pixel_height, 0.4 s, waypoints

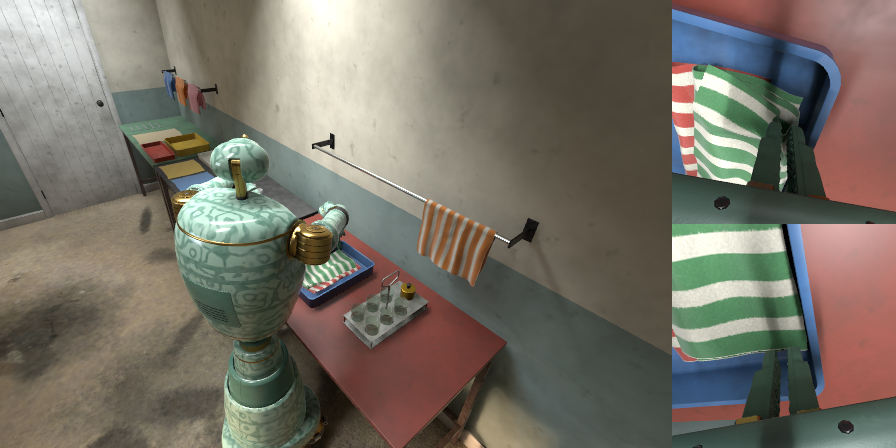R 30 1019 1362, 23 97 2, -63 13 77, 9. L -166 1018 1205, 27 96 -4, -62 21 76, 8. Base. Camera 1084, 1 55 84, 100 -2 0

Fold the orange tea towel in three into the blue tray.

R337244069500500500507 L295263069500500501508 B500500500
